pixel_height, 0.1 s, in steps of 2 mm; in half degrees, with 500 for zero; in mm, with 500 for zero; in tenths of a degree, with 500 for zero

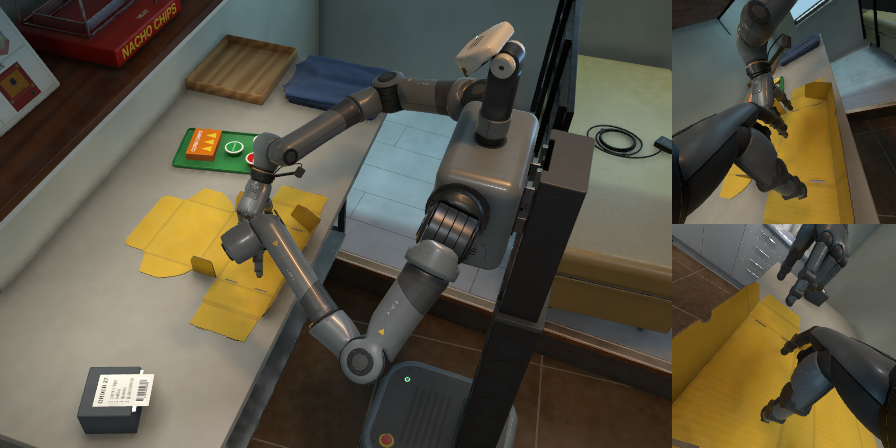R -174 1258 1254, 0 100 -1, -45 -1 -89, 56, tips 17 -3 124, 28 96 125, 6 44 75, -13 40 67. L -160 1196 1107, 5 99 14, 13 13 -98, 57, tips 17 3 124, 28 -96 125, 6 -44 75, -13 -41 66. Base. Camera 2205, 2 70 71, 100 -2 0

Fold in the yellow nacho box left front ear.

R259239455500500501501t500500500i500501501m500500499r500500499 L263265504509476509500t500500500i500500500m500500500 B500500500
